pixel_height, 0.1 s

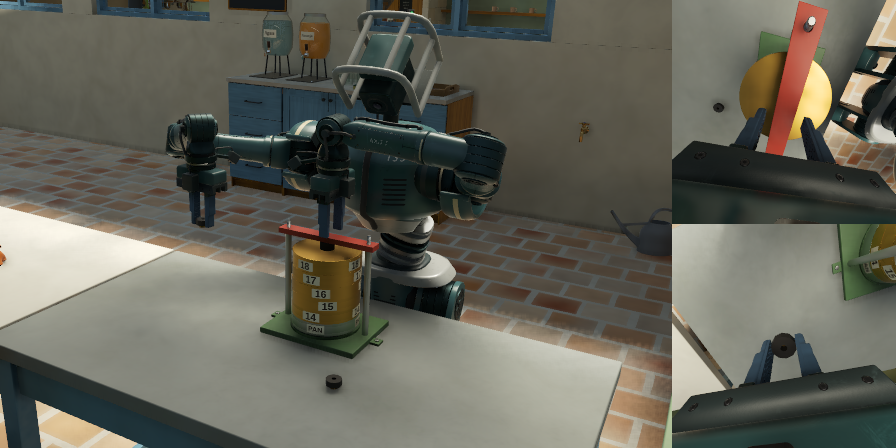R -286 507 1502, 0 100 0, 83 0 -56, 31. L 3 486 1409, -1 100 0, 48 0 88, 50. Base. Camera 727, 1 32 95, 100 -3 0

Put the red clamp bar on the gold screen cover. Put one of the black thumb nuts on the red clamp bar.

R202219220500500500469 L331216270500489500505 B500500500
